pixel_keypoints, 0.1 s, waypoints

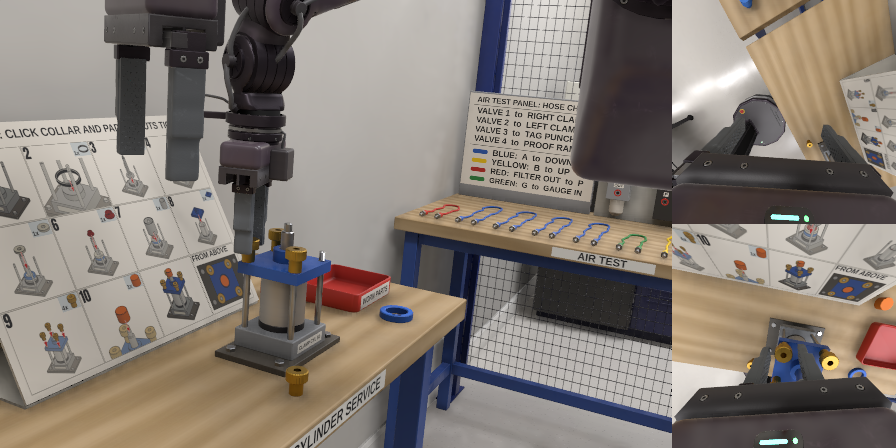R -104 18 880, -8 97 21, 20 -19 96, 38. L -132 -54 531, -8 97 22, -51 -22 83, 110. Base. Camera 358, 8 -97 -21

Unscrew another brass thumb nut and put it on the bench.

R419372500410523521415517480 L323138501294371500349409500 B500500500
